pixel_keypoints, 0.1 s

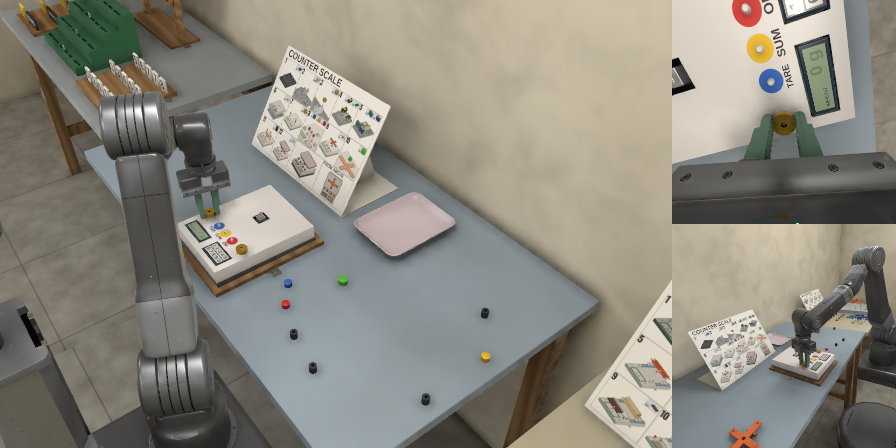R -301 -31 1538, 1 76 65, -92 27 -30, 24. Base. Camera 1050, -1 -76 -65

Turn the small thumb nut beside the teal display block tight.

R366418500385475501361484499 B500500500
